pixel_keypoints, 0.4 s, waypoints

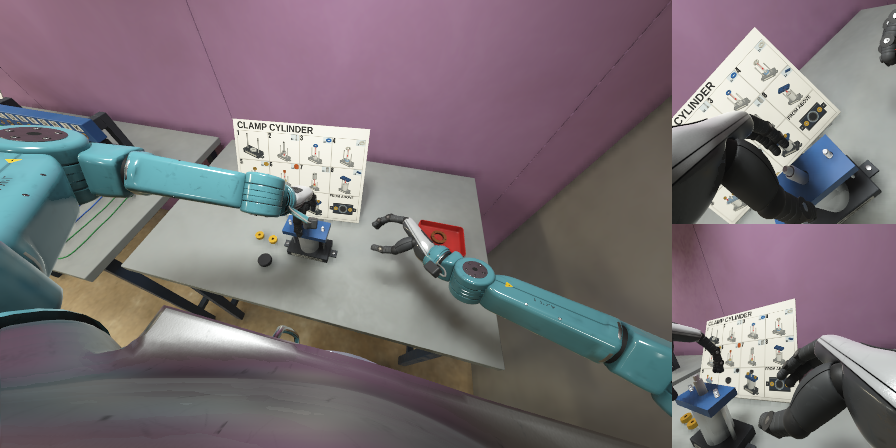R 105 30 570, -83 11 54, 15 -90 41, 46, tips 15 17 125, 21 77 125, 4 77 125. L -82 -13 594, 0 59 81, -25 78 -57, 73, tips 15 -3 125, 23 -91 126, 6 -90 126. Base. Head 14 54. Camera 634, 0 -58 -81

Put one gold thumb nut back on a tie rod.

R589510500539536497541497503t500499500m500500500 L459420425459500430473454445t500501500i500500500m500500500 B499500500
